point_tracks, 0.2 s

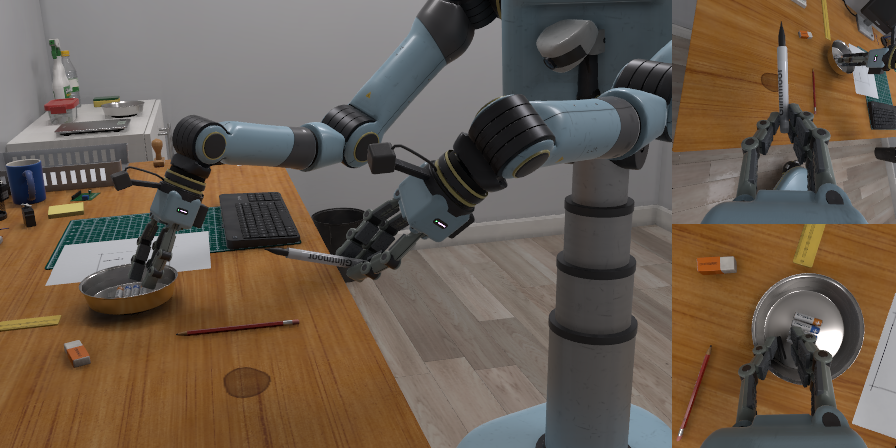R -291 85 1175, -37 93 3, -50 -23 84, 19. L 23 48 874, -67 59 44, -13 -69 72, 9. Camera 463, -5 -95 -30
0: (173.9, 206.1, 1.171)
1: (149.1, 282.5, 1.159)
2: (141.7, 275.0, 1.192)
10: (431.4, 201.4, 0.821)
11: (352.9, 255.9, 0.885)
12: (356.6, 274.3, 0.864)

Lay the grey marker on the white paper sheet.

0: (173.8, 189.2, 1.161)
1: (150.4, 267.6, 1.140)
2: (140.0, 258.2, 1.187)
10: (431.7, 201.2, 0.821)
11: (353.7, 258.4, 0.881)
12: (356.3, 271.2, 0.867)
